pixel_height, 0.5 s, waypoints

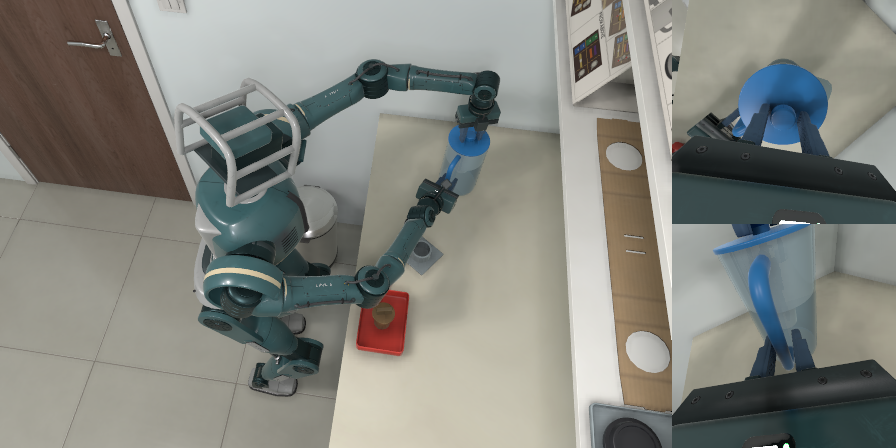R 337 1434 997, 50 31 81, 85 1 -53, 23. L 388 1320 1073, 0 100 1, 99 0 16, 40. Base. Camera 1548, 0 86 51, 100 0 0

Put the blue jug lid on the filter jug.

R444184123500500500527 L470130252500500500516 B500500500
